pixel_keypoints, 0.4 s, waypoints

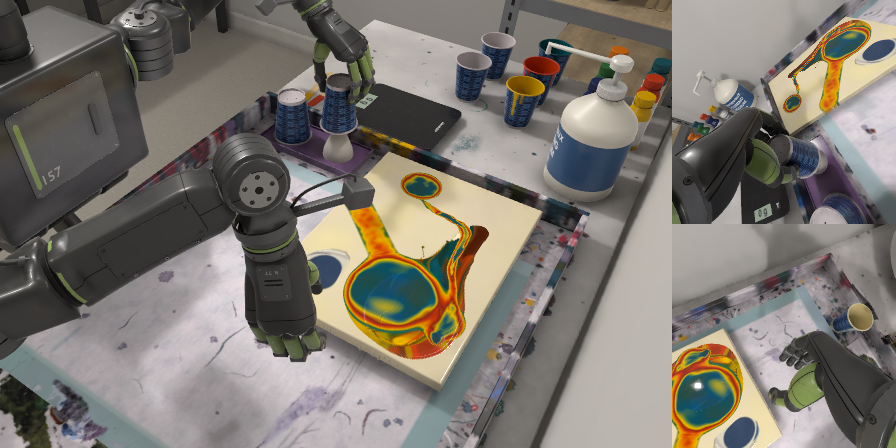R -25 107 734, 22 29 93, 0 95 -30, 45, tips 15 17 124, 21 77 125, 4 76 125, -12 78 122, -27 80 109. L 5 -239 1092, -2 72 69, -84 -38 38, 47, tips 15 -15 125, 21 -76 126, 4 -78 126, -12 -71 121, -28 -90 109. Base. Camera 738, 2 -72 -69

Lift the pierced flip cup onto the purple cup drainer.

R456604537500578523488660536t500500500i500500500m500500500r500500500l500500500 L503252539490333533513345539t500492499i500505499m500502499r500500500l500500500 B500501500
